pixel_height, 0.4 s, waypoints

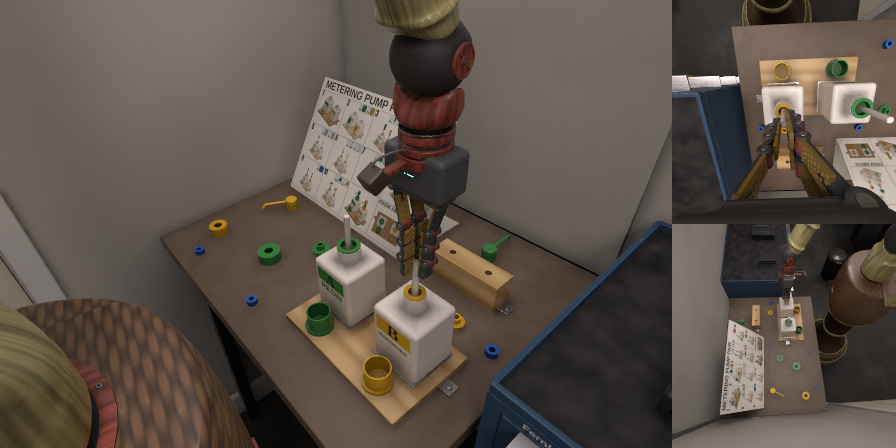R 85 405 449, 0 100 0, -63 0 78, 8. Base. Camera 610, -5 59 80, 100 8 0

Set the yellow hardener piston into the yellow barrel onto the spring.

R419262204501500500518 B500500500
